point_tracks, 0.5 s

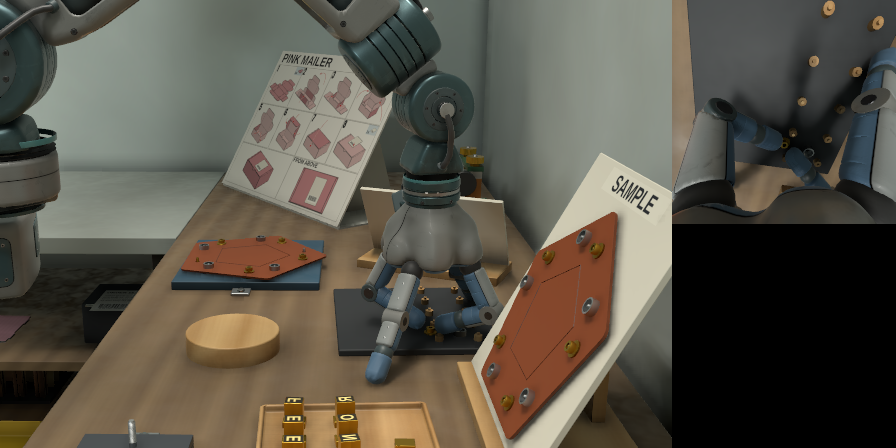R 104 129 919, 2 96 28, 86 13 -50, 12, tips 0 -16 127, 124 0 138, 0 16 127, -125 0 138. Base. Camera 358, 0 -97 -26
0: (429.8, 235.8, 0.886)
1: (415.6, 336.9, 0.927)
2: (442.3, 342.6, 0.911)
3: (0.000, -0.016, 0.127)
4: (0.124, 0.000, 0.138)
5: (0.000, 0.016, 0.127)
6: (-0.125, 0.000, 0.138)
base: (0.000, 0.000, 0.000)

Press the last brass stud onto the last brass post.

0: (429.8, 239.3, 0.887)
1: (419.6, 341.0, 0.926)
2: (438.0, 345.0, 0.915)
3: (0.000, -0.011, 0.127)
5: (0.000, 0.011, 0.127)
6: (-0.124, 0.000, 0.138)
